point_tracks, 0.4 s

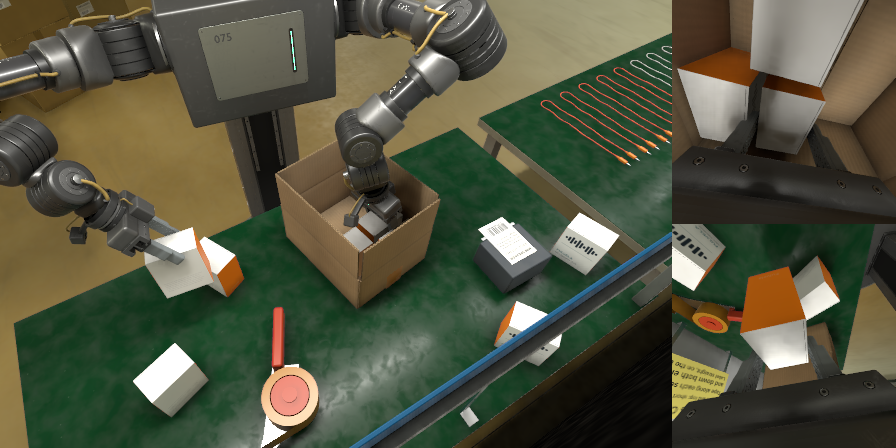R -304 40 785, 55 45 70, -36 -63 69, 59. L 107 -14 981, 22 45 87, -65 -59 47, 67. Base. Camera 875, -2 -61 -79
0: (114.4, 214.8, 0.701)
1: (175.4, 258.6, 0.758)
2: (171.5, 230.8, 0.812)
10: (372.9, 191.0, 0.877)
11: (367.6, 206.6, 1.002)
12: (393.6, 228.2, 0.961)
base: (0.000, 0.000, 0.000)

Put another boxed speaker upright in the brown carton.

0: (139.2, 186.6, 0.680)
1: (203.2, 229.9, 0.737)
2: (194.3, 207.1, 0.790)
10: (372.9, 190.1, 0.875)
11: (367.7, 205.8, 1.000)
12: (393.7, 227.5, 0.958)
